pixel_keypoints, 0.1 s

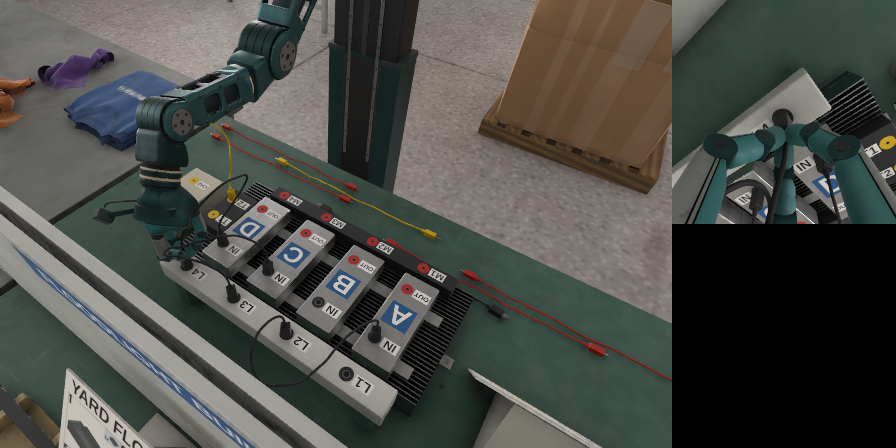R -277 49 758, -2 67 74, 21 -72 66, 2, tips 0 -7 151, 8 5 153, -9 5 154. Base. Camera 769, 3 -67 -74

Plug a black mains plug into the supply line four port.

R330471504339559486355522520t500526481i463479465m538478464
